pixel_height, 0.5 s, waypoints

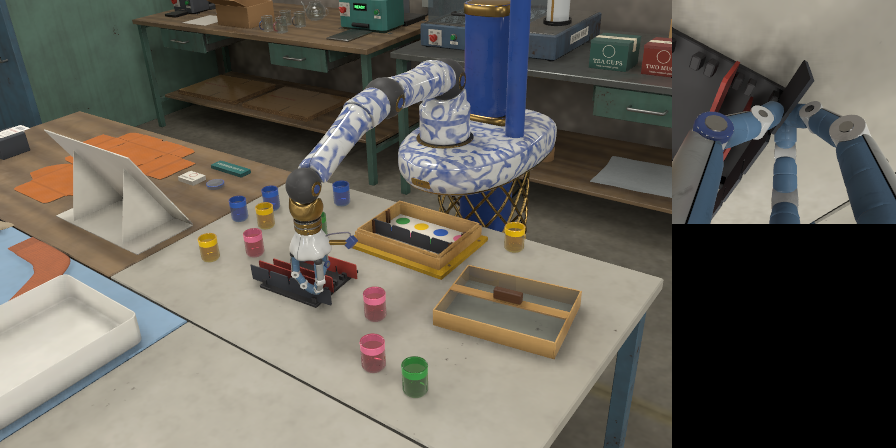R -114 838 1270, 0 100 0, -59 0 -81, 0, tips 0 -8 146, 5 4 146, -5 4 146. Base. Camera 887, -4 47 88, 100 8 0

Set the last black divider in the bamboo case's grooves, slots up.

R316263106501501500535t500527481i471481471m531480471 B500500500
